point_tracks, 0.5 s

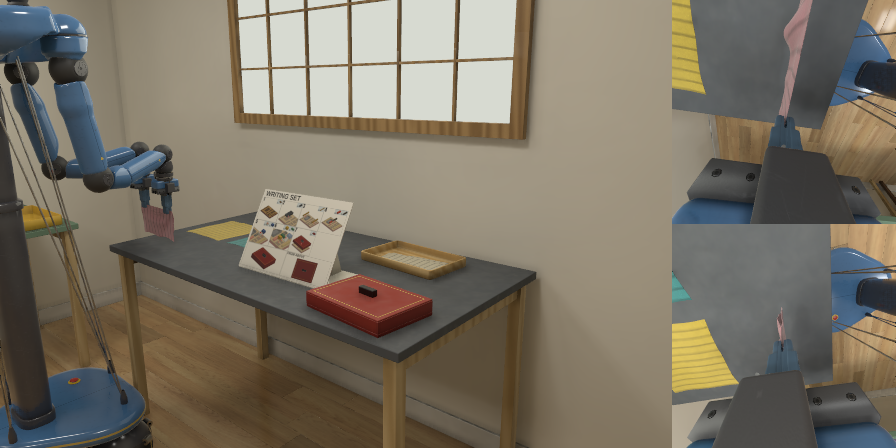R -668 -54 2251, 1 97 25, -69 19 -70, 2. L -794 -81 2370, 2 97 24, -69 19 -70, 2. Base. Camera 654, -2 -97 -25
0: (163.8, 179.5, 2.222)
1: (168.9, 209.0, 2.259)
2: (163.9, 209.9, 2.244)
10: (141.5, 174.9, 2.342)
11: (142.1, 203.9, 2.363)
12: (146.9, 203.0, 2.378)
base: (0.000, 0.000, 0.000)

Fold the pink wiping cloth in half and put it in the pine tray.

0: (153.3, 173.3, 2.192)
1: (158.5, 203.3, 2.229)
2: (153.7, 204.1, 2.215)
10: (131.4, 168.9, 2.313)
11: (132.2, 198.2, 2.335)
12: (136.8, 197.5, 2.349)
